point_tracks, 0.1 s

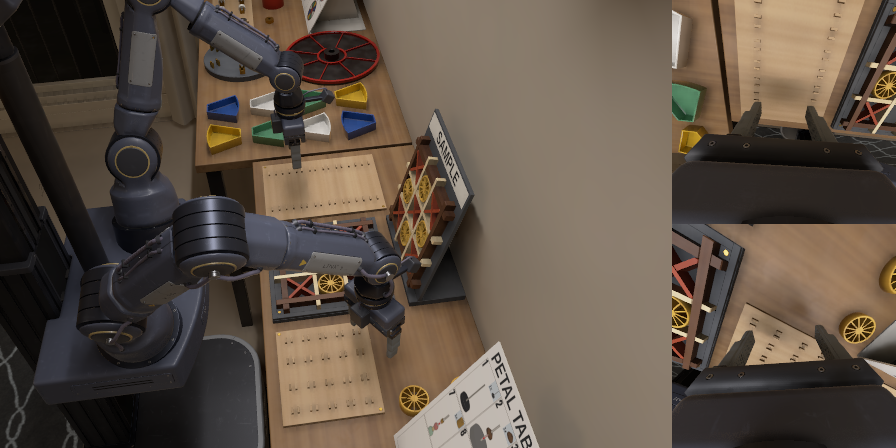R 71 210 1209, 3 69 72, 67 52 -53, 88. L -98 -166 1508, 3 70 72, 18 70 -69, 64. Base. Camera 1073, -3 -70 -72
0: (373.1, 295.0, 1.122)
1: (353.1, 316.5, 1.238)
2: (392.8, 351.6, 1.180)
10: (289.6, 111.1, 1.422)
11: (296.1, 164.2, 1.479)
12: (291.4, 141.9, 1.537)
base: (0.000, 0.000, 0.000)

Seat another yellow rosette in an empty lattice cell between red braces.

0: (385.2, 312.2, 1.099)
1: (360.7, 335.0, 1.211)
2: (407.3, 366.2, 1.161)
10: (289.6, 111.2, 1.422)
11: (296.1, 164.2, 1.479)
12: (291.4, 142.0, 1.537)
